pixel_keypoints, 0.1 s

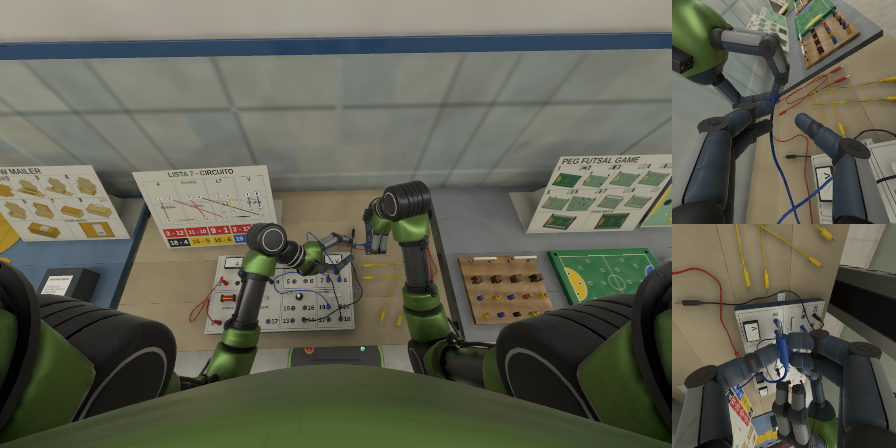R 94 63 732, -18 72 67, 14 69 -71, 6, tips 0 -12 129, 12 11 130, -12 11 130. L 35 75 714, 88 -12 46, -3 96 29, 23, tips 0 21 145, 12 -20 147, -12 -19 147. Base. Head 0 62. Camera 905, 0 -47 -88

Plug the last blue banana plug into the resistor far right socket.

R544485500531528496533535504t500504497i500495498m500496498 L474545504513540503512521512i500500500m500500500 B500500500
